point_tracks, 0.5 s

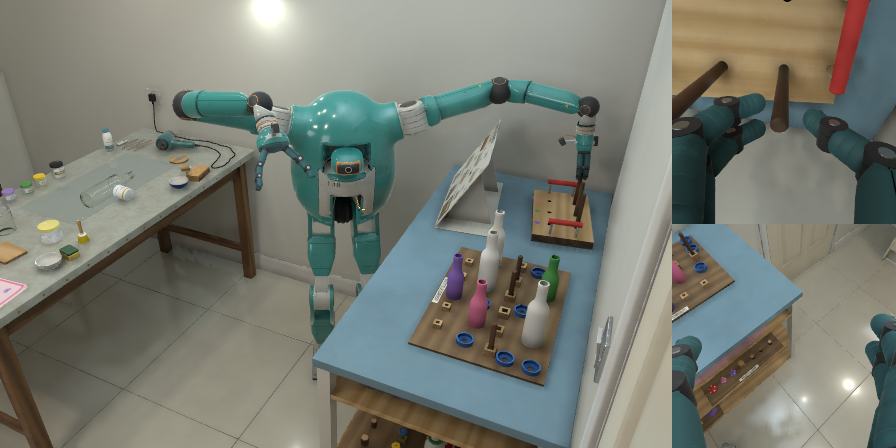R -138 -123 1548, 32 91 -27, -91 22 -35, 126, tips 0 -75 146, 12 74 147, -12 74 147. L 854 -179 1997, 11 88 47, 30 -48 83, 29, tips 0 24 146, 12 -22 147, -12 -22 147. Base. Camera 1037, -1 -86 -51
0: (270.8, 138.7, 1.580)
1: (308.9, 172.3, 1.573)
2: (257.9, 182.6, 1.522)
3: (0.000, -0.075, 0.146)
4: (0.012, 0.074, 0.147)
5: (-0.012, 0.074, 0.147)
10: (583.6, 139.1, 1.941)
11: (580.0, 168.9, 2.017)
12: (580.7, 174.5, 1.977)
13: (0.000, 0.024, 0.146)
14: (0.012, -0.022, 0.147)
15: (-0.012, -0.022, 0.147)
base: (0.000, 0.000, 0.000)

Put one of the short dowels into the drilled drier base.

0: (270.8, 138.7, 1.580)
1: (308.8, 172.3, 1.573)
2: (257.8, 182.6, 1.522)
10: (586.8, 122.6, 1.899)
11: (582.9, 153.9, 1.975)
12: (583.6, 159.5, 1.930)
13: (0.000, 0.027, 0.146)
14: (0.012, -0.025, 0.147)
15: (-0.012, -0.025, 0.147)
